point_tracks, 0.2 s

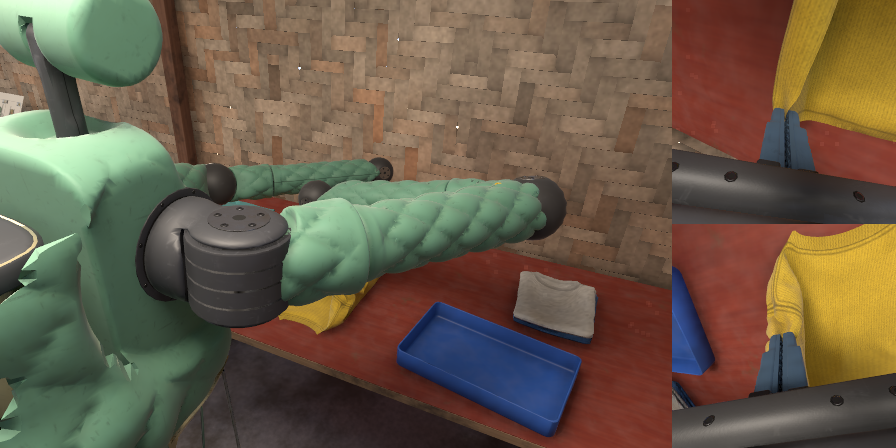R 2 126 1277, 23 90 37, -85 1 52, 1. L 198 27 1589, 32 90 31, -82 11 56, 2. Base. Camera 1644, 0 -87 -49
0: (324.5, 230.3, 1.233)
1: (339.4, 272.5, 1.272)
2: (332.3, 272.2, 1.283)
10: (386.3, 197.1, 1.552)
11: (394.2, 231.8, 1.595)
12: (400.5, 231.2, 1.583)
base: (0.000, 0.000, 0.000)

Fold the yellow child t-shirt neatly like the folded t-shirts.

0: (316.7, 230.7, 1.246)
1: (333.5, 272.3, 1.281)
2: (326.9, 272.3, 1.292)
10: (383.3, 197.1, 1.557)
11: (392.2, 231.7, 1.599)
12: (398.2, 230.9, 1.586)
